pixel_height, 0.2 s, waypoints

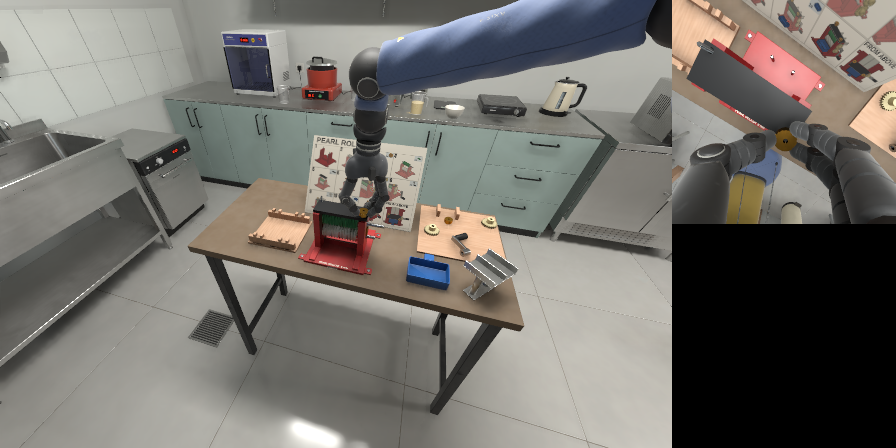R 77 454 625, -1 100 1, 97 0 23, 16, tips 0 -21 176, 15 16 177, -15 18 177. Base. Head 2 39. Camera 649, 0 63 77, 100 0 0

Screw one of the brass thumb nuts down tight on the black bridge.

R362209192499549500485t500525489i500482493m500479492 B500500500
